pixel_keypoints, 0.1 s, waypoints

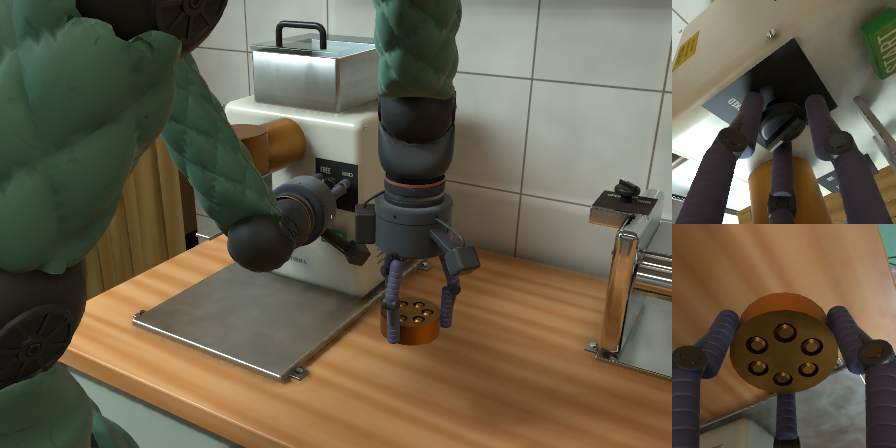R 84 107 791, 1 93 38, -53 33 -78, 66. L -10 -50 1010, 30 -27 91, -13 94 32, 33. Camera 538, -1 -92 -38

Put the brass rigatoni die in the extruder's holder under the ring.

R583436491594566488564607497 L460465500495467495491426507
